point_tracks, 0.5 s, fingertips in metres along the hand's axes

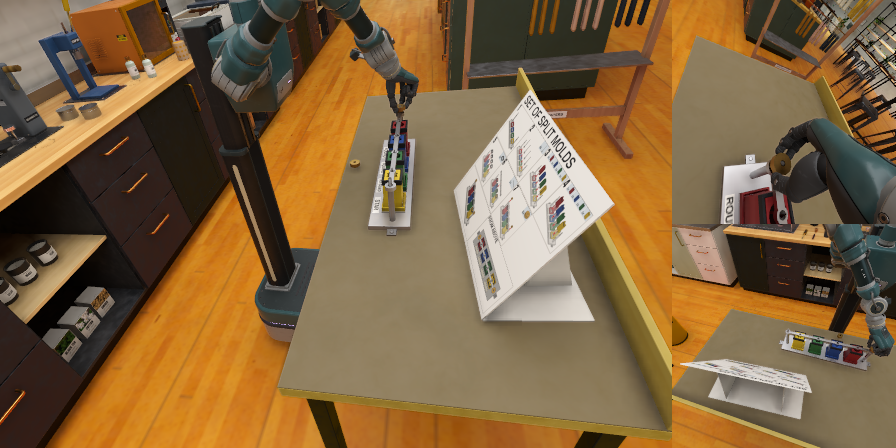R 195 -362 1188, 12 77 63, 69 -52 50, 24, tips 15 28 124, 24 67 125, 6 68 125, -10 43 56, -22 41 51. Base. Camera 1481, -14 -77 -62
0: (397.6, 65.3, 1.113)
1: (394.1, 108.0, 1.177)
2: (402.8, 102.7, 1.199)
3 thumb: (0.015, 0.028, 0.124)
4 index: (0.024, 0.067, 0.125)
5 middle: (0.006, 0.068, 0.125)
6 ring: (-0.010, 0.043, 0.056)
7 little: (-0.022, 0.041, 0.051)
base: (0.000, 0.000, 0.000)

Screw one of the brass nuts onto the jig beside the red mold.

0: (397.4, 65.7, 1.112)
1: (395.3, 107.3, 1.182)
2: (402.3, 104.0, 1.193)
3 thumb: (0.018, 0.040, 0.121)
4 index: (0.022, 0.059, 0.123)
5 middle: (0.005, 0.061, 0.123)
6 ring: (-0.010, 0.042, 0.056)
7 little: (-0.021, 0.041, 0.051)
